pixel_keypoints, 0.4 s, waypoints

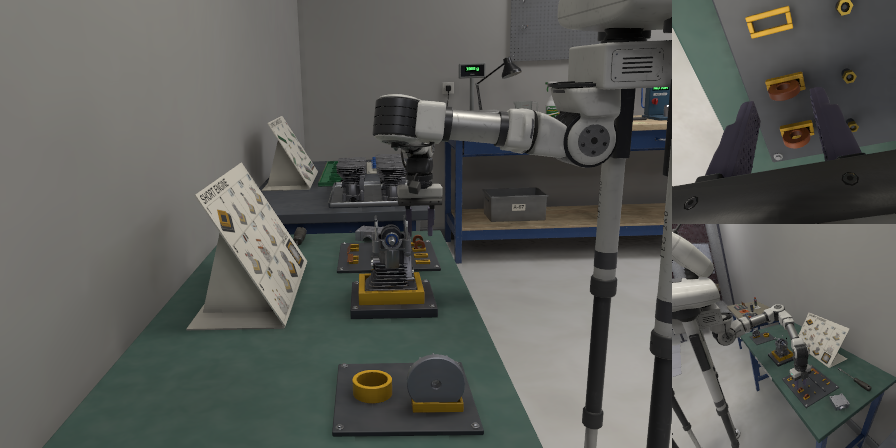R 218 19 1625, 3 97 24, -100 2 6, 42. Base. Camera 1290, -4 -97 -23

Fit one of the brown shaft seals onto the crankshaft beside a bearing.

R582459499593525500572526499 B500500500
